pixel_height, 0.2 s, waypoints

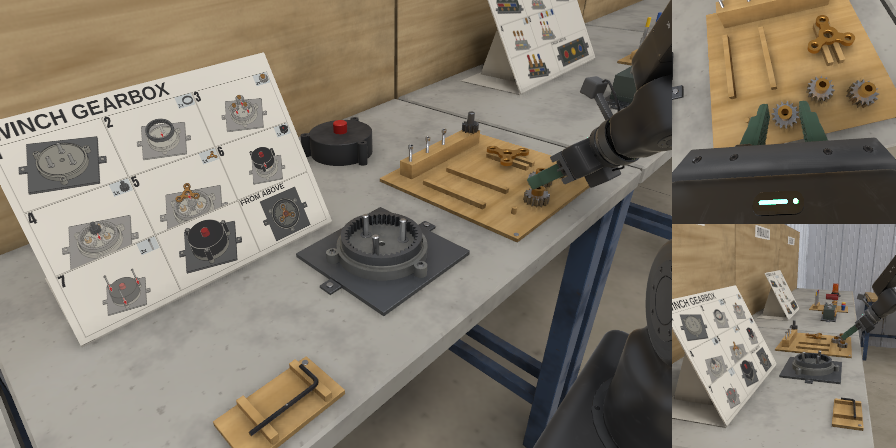R 324 412 739, -39 69 61, 84 0 54, 37. Camera 464, -3 55 84, 100 6 0

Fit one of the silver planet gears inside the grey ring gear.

R538184033500500500500
